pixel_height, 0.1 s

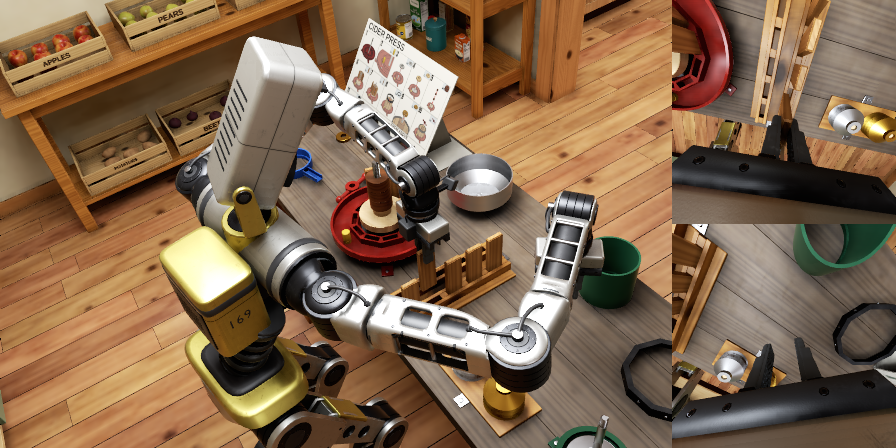R 276 987 773, 0 100 0, 98 1 -20, 30. L 30 967 883, 0 100 0, 50 0 -87, 10. Base. Camera 1139, -11 69 71, 99 16 0

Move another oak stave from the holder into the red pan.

R562290152 L407240184500496500490
